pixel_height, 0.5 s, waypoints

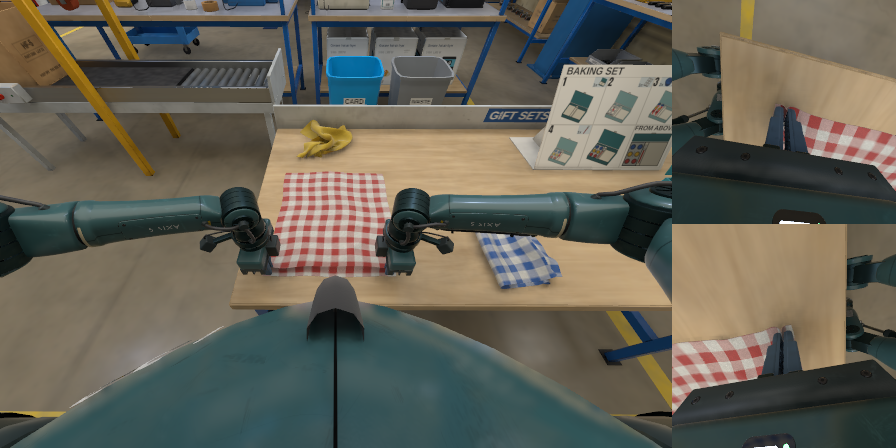R 128 531 288, -1 100 1, -2 1 -100, 2. L -164 531 289, 1 100 0, 0 0 100, 4. Base. Head 0 52. Camera 545, 0 78 62, 100 0 0

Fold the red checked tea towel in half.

R391259048500500499498 L263259048499500501496 B500499500 E499500
